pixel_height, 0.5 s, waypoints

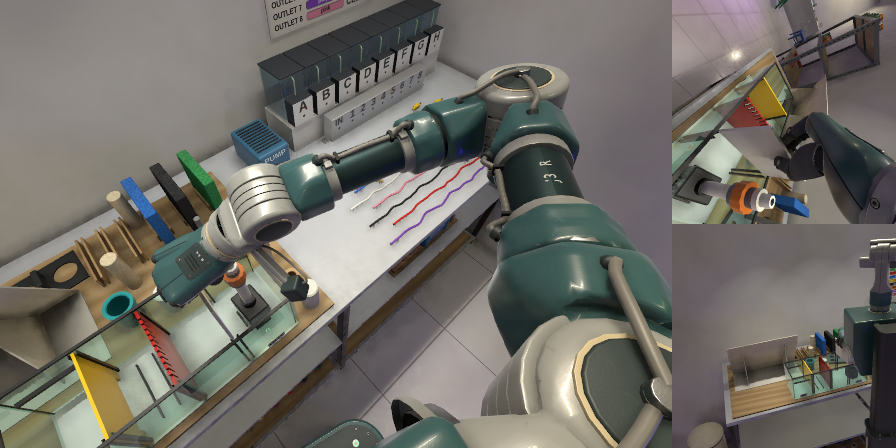R -217 471 217, -33 89 30, -75 -6 -66, 0, tips 15 38 124, 23 53 125, 6 54 125, -10 43 55, -22 42 50. Base. Head -28 54. Camera 703, 0 81 58, 100 0 0

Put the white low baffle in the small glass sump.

R197289221501500501499t501514495i498492497m499493496r500499500l500500500 B500500500
